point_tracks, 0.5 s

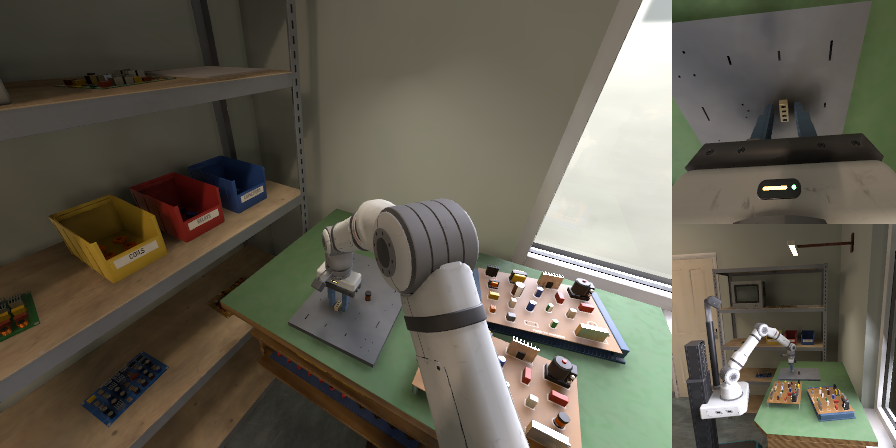R 7 225 818, 0 84 54, -87 -27 41, 30. Base. Camera 659, 0 -84 -54
0: (337.8, 270.9, 0.753)
1: (345.4, 306.3, 0.808)
2: (329.9, 299.6, 0.828)
base: (0.000, 0.000, 0.000)

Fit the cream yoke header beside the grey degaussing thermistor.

0: (337.8, 270.7, 0.753)
1: (340.7, 304.1, 0.813)
2: (334.4, 301.4, 0.822)
